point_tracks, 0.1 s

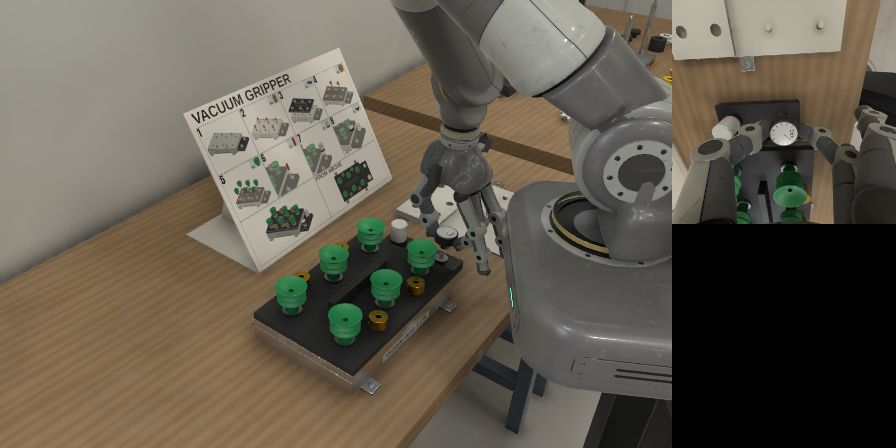R 190 15 1102, -1 83 56, 72 40 -57, 32, tips 0 -29 175, 30 100 174, 0 26 178, -30 95 176. Base. Camera 1510, 0 -83 -56
0: (453.7, 171.0, 1.034)
1: (433.6, 225.8, 1.117)
2: (458.4, 238.1, 1.087)
3: (0.000, -0.029, 0.175)
4: (0.030, 0.100, 0.174)
5: (0.000, 0.026, 0.178)
6: (-0.030, 0.095, 0.176)
base: (0.000, 0.000, 0.000)

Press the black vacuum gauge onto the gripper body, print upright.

0: (451.9, 172.2, 1.033)
1: (435.5, 228.7, 1.111)
2: (453.1, 237.5, 1.090)
3: (0.000, 0.010, 0.156)
4: (0.030, 0.098, 0.175)
5: (0.000, -0.030, 0.143)
